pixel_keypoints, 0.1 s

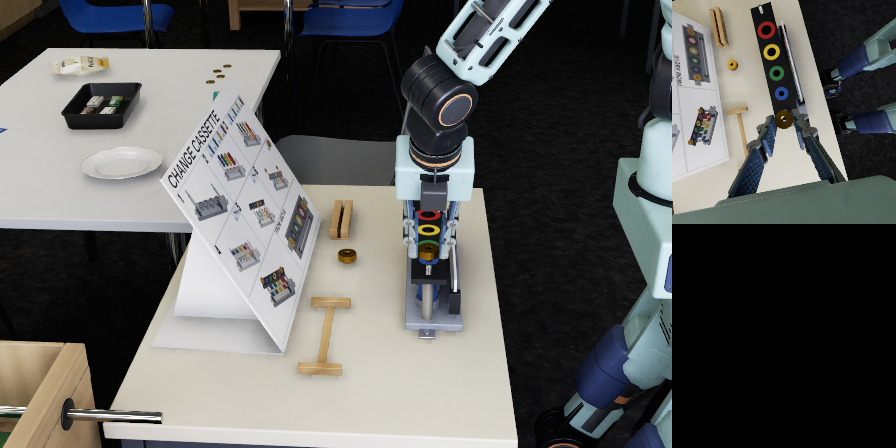R 128 25 1266, 4 62 78, 100 3 -7, 28. Base. Camera 1548, -2 -89 -45

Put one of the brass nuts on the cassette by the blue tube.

R596441501579525501608526501
